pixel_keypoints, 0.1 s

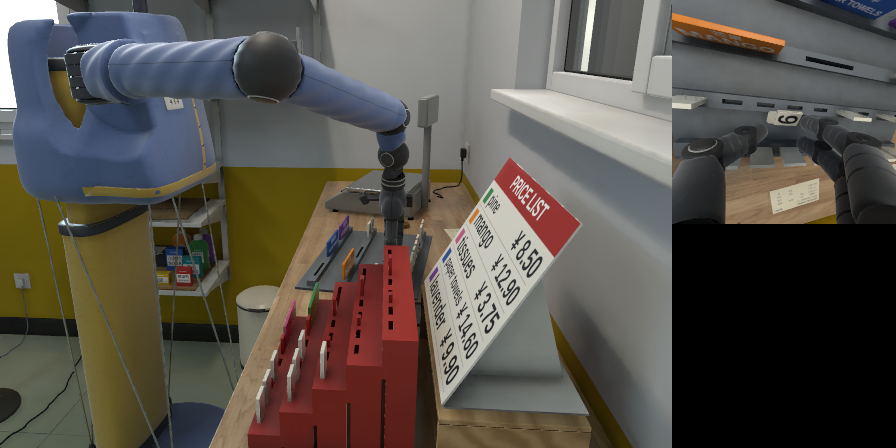R 152 58 1494, 4 86 50, 15 -50 85, 40, tips 0 -33 177, 15 31 179, -15 29 178. Base. Camera 586, -1 -95 -30

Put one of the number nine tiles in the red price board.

R556472503553545492557519509t500486500i500515499m500517500 B500500500
